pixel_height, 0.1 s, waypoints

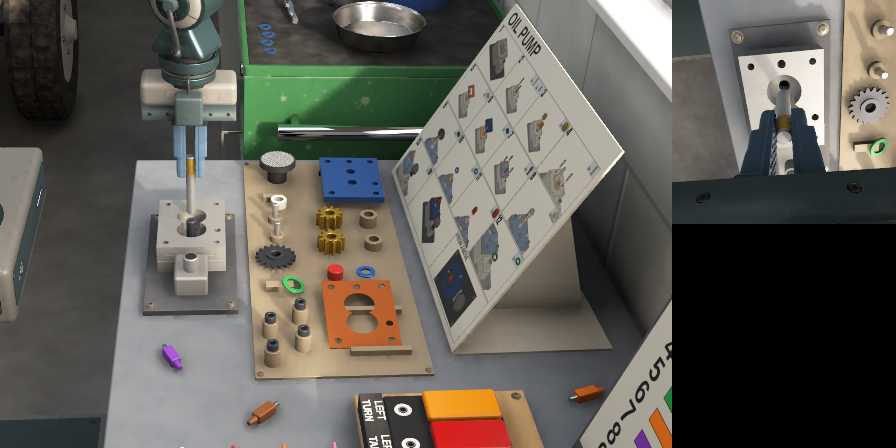R -145 651 1153, 0 100 0, 99 0 10, 11. Base. Camera 766, 3 53 85, 100 -5 0

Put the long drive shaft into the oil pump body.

R190178096500501501489 B499500500
